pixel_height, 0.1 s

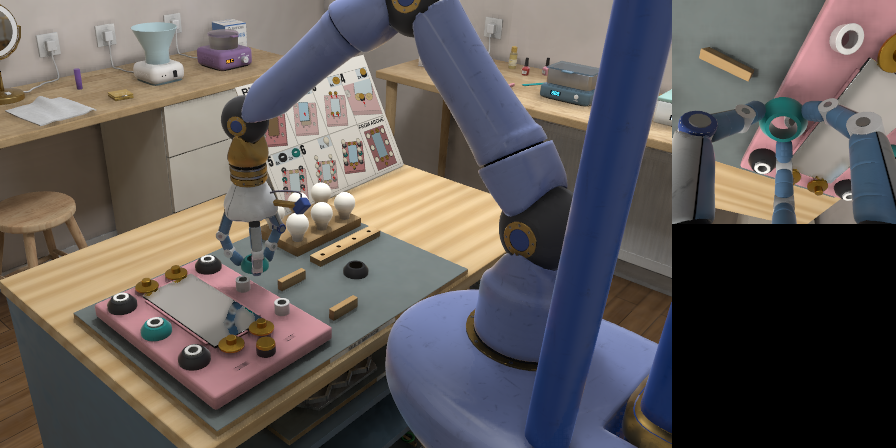R -134 602 1025, 1 100 -1, -72 0 -69, 39, tips 0 -28 146, 24 14 146, -24 14 145. Base. Camera 696, 0 46 89, 100 -1 0

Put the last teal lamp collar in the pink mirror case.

R243265085500500501485t500516493i481486490m520489491 B500500500
